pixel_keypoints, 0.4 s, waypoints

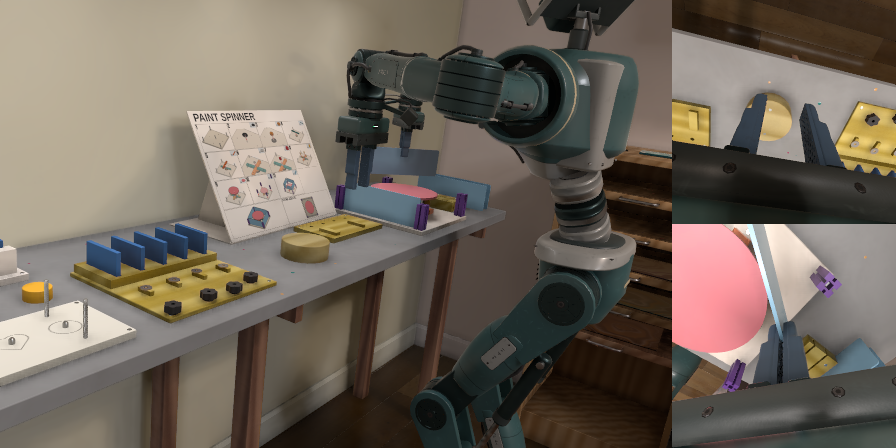R 196 -206 1756, -10 96 25, -32 -27 91, 2. L 41 -80 1145, -10 96 25, -56 15 -81, 34. Base. Camera 389, 10 -96 -25

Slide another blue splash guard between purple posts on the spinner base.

R547328480543392484540391477 L528340500 B500500500
